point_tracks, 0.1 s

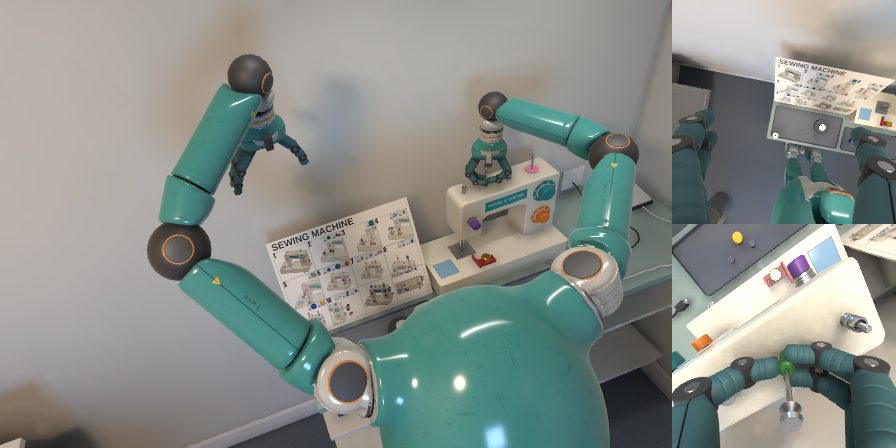R 418 -113 1331, 12 76 64, -97 -5 24, 2, tips 0 -12 128, 12 8 129, -12 7 129. L -134 -106 971, 2 56 83, 89 -38 24, 126, tips 0 75 145, 12 -74 147, -12 -74 147. Base. Camera 1136, -17 -74 -65
0: (488.6, 145.3, 1.254)
1: (489.1, 182.4, 1.329)
2: (480.9, 182.2, 1.334)
3: (0.000, -0.012, 0.128)
4: (0.012, 0.008, 0.129)
5: (-0.012, 0.007, 0.129)
10: (260.0, 127.6, 0.872)
11: (301.6, 158.1, 0.988)
12: (234.9, 183.7, 0.953)
13: (0.000, 0.075, 0.145)
14: (0.012, -0.074, 0.147)
15: (-0.012, -0.074, 0.147)
base: (0.000, 0.000, 0.000)

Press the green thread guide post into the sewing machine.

0: (488.0, 148.9, 1.261)
1: (488.4, 185.8, 1.335)
2: (480.9, 185.6, 1.340)
3: (0.000, -0.005, 0.125)
4: (0.012, 0.003, 0.127)
5: (-0.012, 0.002, 0.127)
10: (260.0, 127.4, 0.872)
11: (301.6, 158.0, 0.989)
12: (235.0, 183.5, 0.954)
